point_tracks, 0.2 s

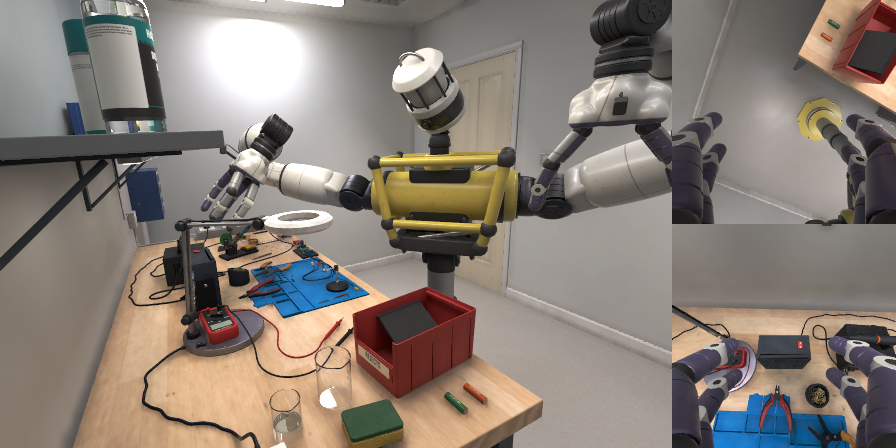R -379 -31 1091, -54 84 -11, -48 -19 86, 149, tips 30 -88 235, 29 87 235, -29 88 235, -29 -88 235. L 542 -45 683, 6 97 23, -80 -10 59, 202, tips 29 117 235, 29 -117 235, -29 -117 235, -29 117 235. Camera 498, -6 -97 -23
0: (238.6, 182.9, 1.105)
1: (222.5, 218.1, 1.018)
2: (213.1, 209.4, 1.164)
3: (0.030, -0.088, 0.235)
4: (0.029, 0.087, 0.235)
5: (-0.029, 0.088, 0.235)
6: (-0.029, -0.088, 0.235)
10: (611.2, 139.9, 0.655)
11: (539.6, 198.0, 0.749)
12: (680.2, 204.5, 0.618)
13: (0.029, 0.117, 0.235)
14: (0.029, -0.117, 0.235)
15: (-0.029, -0.117, 0.235)
16: (-0.029, 0.117, 0.235)

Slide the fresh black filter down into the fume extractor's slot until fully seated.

done
